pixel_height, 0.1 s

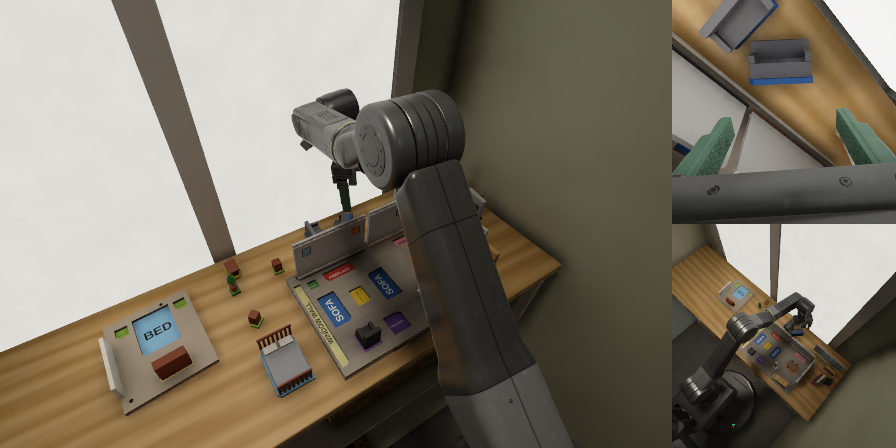R 25 586 706, 11 99 -2, 17 0 99, 93. Base. Camera 731, -1 70 71, 100 2 0

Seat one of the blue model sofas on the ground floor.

R342206099500505496500 B500500500
